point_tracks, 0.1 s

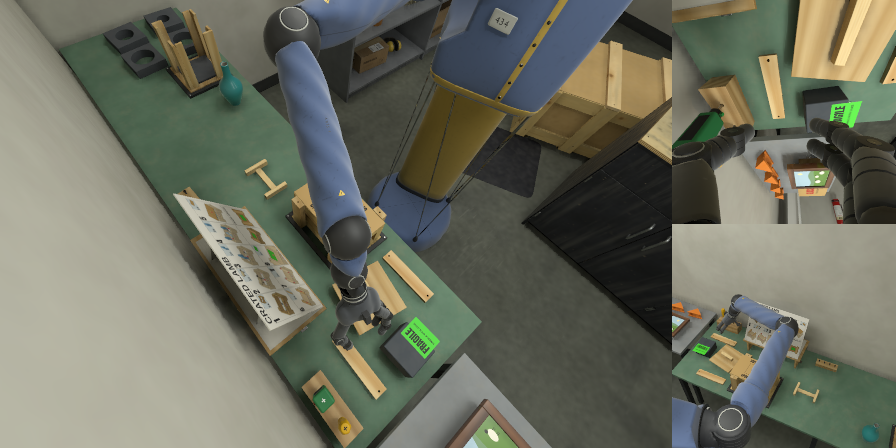R 75 288 793, 18 73 66, 87 -44 25, 70, tips 0 -50 177, 15 43 178, -15 42 178. Base. Camera 1059, 6 -43 -90
0: (357.4, 307.4, 0.715)
1: (348.8, 341.6, 0.782)
2: (377.8, 323.6, 0.804)
3: (0.000, -0.050, 0.177)
4: (0.015, 0.043, 0.178)
5: (-0.015, 0.042, 0.178)
base: (0.000, 0.000, 0.000)

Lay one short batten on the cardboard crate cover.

0: (357.2, 330.0, 0.724)
1: (351.0, 359.1, 0.797)
2: (378.1, 342.6, 0.813)
3: (0.000, -0.045, 0.176)
4: (0.015, 0.037, 0.177)
5: (-0.015, 0.036, 0.177)
base: (0.000, 0.000, 0.001)
